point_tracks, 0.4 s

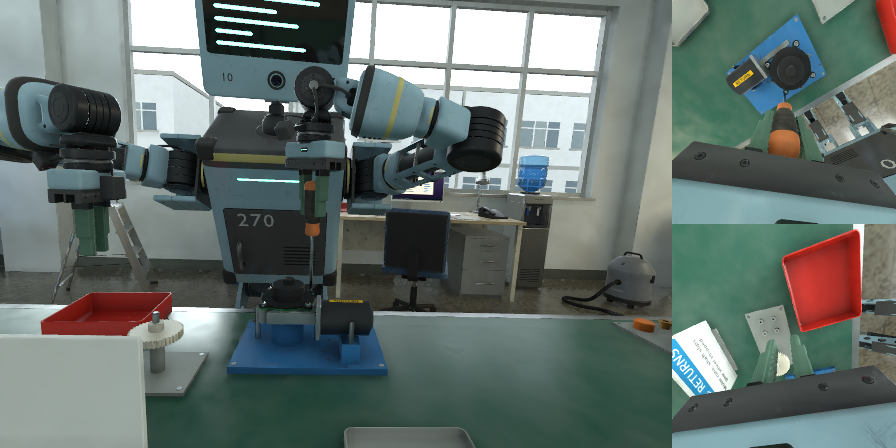R -389 35 546, -4 99 14, -3 -14 99, 19. L -43 -27 629, -3 99 15, -71 -13 69, 29. Base. Camera 318, 4 -99 -15
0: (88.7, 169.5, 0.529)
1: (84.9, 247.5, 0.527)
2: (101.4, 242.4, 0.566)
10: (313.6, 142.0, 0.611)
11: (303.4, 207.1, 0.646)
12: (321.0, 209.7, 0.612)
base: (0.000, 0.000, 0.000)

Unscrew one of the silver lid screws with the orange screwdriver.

0: (88.8, 169.5, 0.529)
1: (85.0, 247.5, 0.527)
2: (101.5, 242.4, 0.566)
10: (313.8, 143.8, 0.611)
11: (308.8, 209.5, 0.636)
12: (316.0, 210.6, 0.623)
